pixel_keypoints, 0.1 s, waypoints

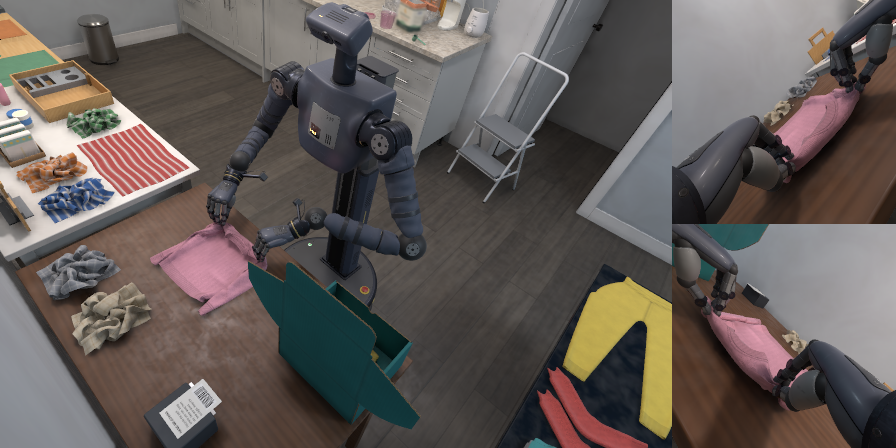R -390 -9 1372, -23 93 30, -20 25 -95, 0, tips 16 35 125, 22 50 125, 6 50 126, -13 47 122, -27 49 110. L -252 92 1294, -54 70 47, 76 17 63, 0, tips 16 -34 123, 22 -48 125, 4 -44 124, -12 -47 122, -27 -49 109. Base. Camera 1057, 11 -70 -71

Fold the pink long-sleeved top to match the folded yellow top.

R394446511390493509388496510t505544475i496475486m498488493r500500500l500501500 L441503509426541509421540510t505462480i496523487m502509495r500500500l500499500 B500500500
